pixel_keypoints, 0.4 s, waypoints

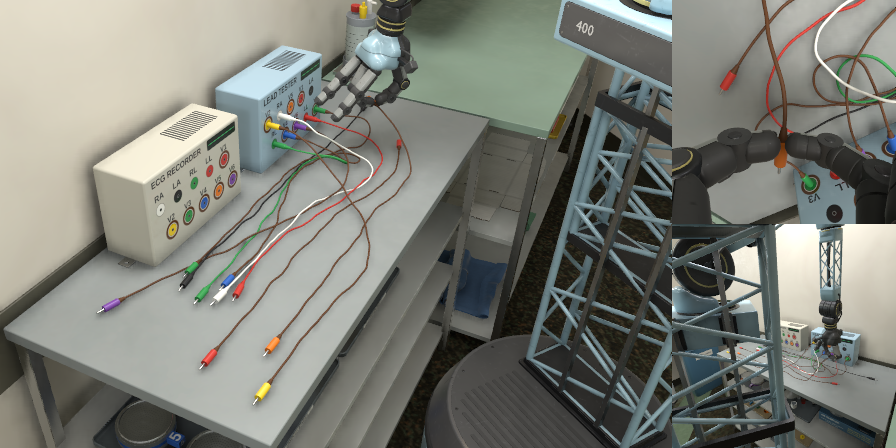R 84 -268 1558, -16 77 62, -86 20 -47, 3, tips 0 -15 156, 30 114 166, 0 11 159, -30 123 159. Base. Camera 790, 4 -82 -57

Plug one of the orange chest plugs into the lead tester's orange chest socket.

R507243484498320480495322479t500520486i500506495m500468475r500504496 B500500500
